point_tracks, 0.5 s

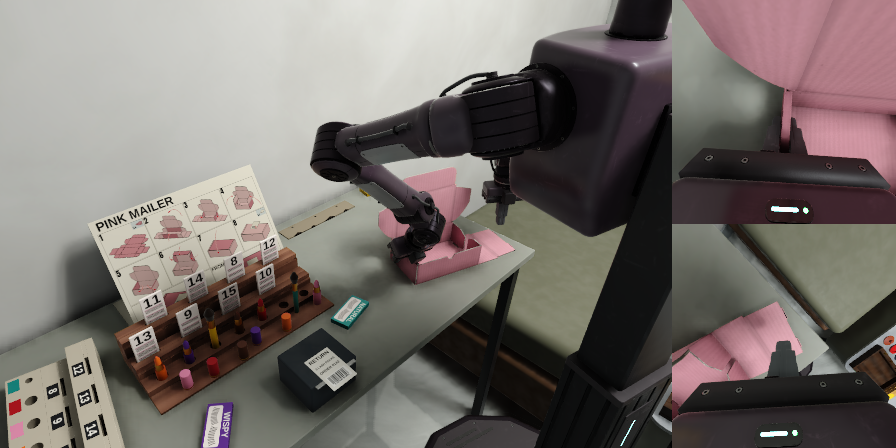R 473 -12 1370, 7 83 55, 100 -8 0, 0. L 174 92 1306, -22 41 89, 91 -24 34, 9. Base. Camera 1606, -1 -84 -55
0: (504.7, 182.1, 1.304)
1: (495.9, 219.0, 1.370)
2: (502.8, 218.5, 1.370)
10: (414.3, 240.1, 1.200)
11: (402.8, 255.2, 1.311)
12: (393.6, 258.0, 1.301)
base: (0.000, 0.000, 0.000)

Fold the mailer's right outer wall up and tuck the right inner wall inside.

0: (512.3, 185.0, 1.337)
1: (503.4, 221.1, 1.402)
2: (508.8, 219.2, 1.408)
10: (414.7, 242.8, 1.202)
11: (402.6, 256.7, 1.314)
12: (393.8, 259.5, 1.304)
base: (0.000, 0.000, -0.001)
